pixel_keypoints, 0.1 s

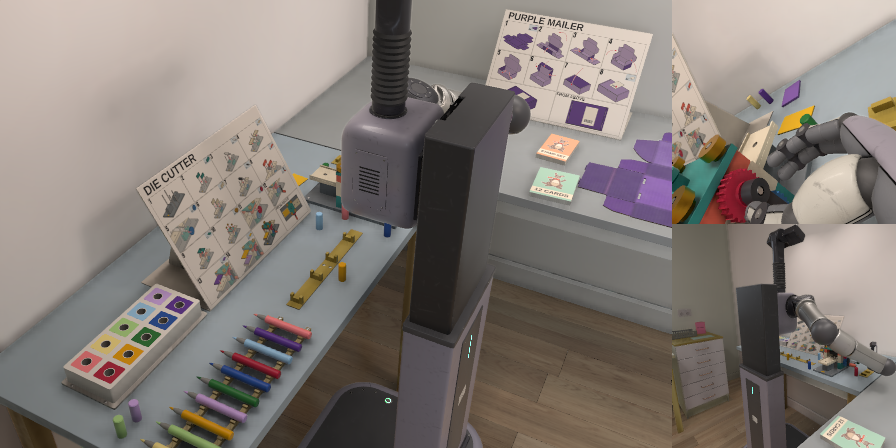R 101 -170 1799, -46 57 -68, -86 -11 50, 29, tips 13 19 104, 20 60 105, 5 60 105, -8 34 55. Base. Camera 1007, 0 -81 -59

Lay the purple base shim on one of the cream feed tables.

R561356506552392506532390508t500500500i500499500m500500500r500499500
